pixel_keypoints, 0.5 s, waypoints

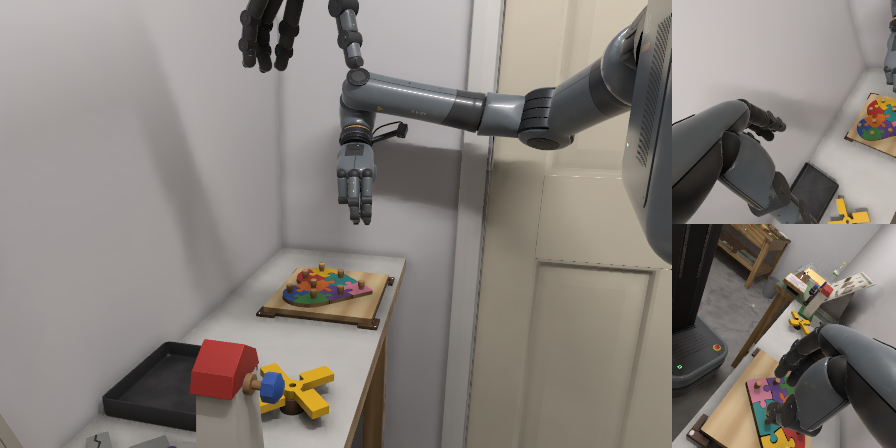R 51 -18 935, 4 99 15, -16 16 -97, 28, tips 16 25 123, 26 69 124, 6 69 124, -13 40 67. L -28 -180 548, -1 96 27, 76 18 -62, 96, tips 17 13 122, 29 -106 123, 6 -107 125, -18 -107 121. Base. Camera 376, 1 -96 -27

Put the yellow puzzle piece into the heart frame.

done
